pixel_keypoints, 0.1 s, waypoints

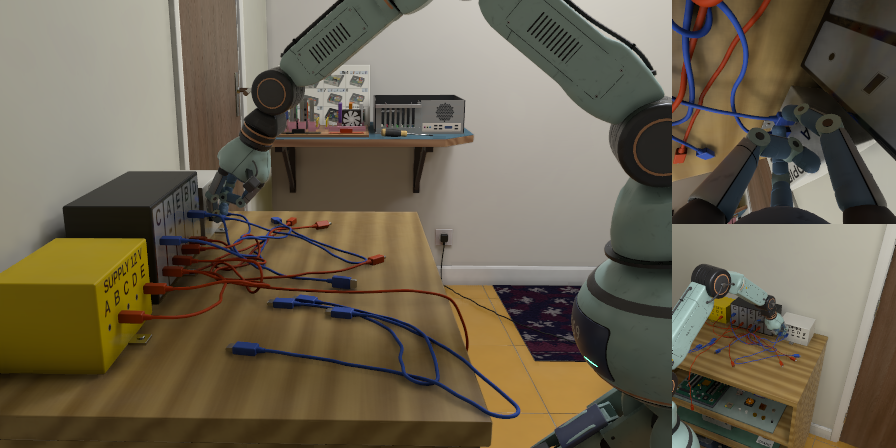R -207 -20 1166, -45 80 41, -86 -51 5, 21, tips 0 28 102, 13 -1 146, -15 1 148. Base. Camera 1160, -1 -96 -26

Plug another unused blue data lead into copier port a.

R410399500390487500379476499t500500500i487503496m515501495 B500500500
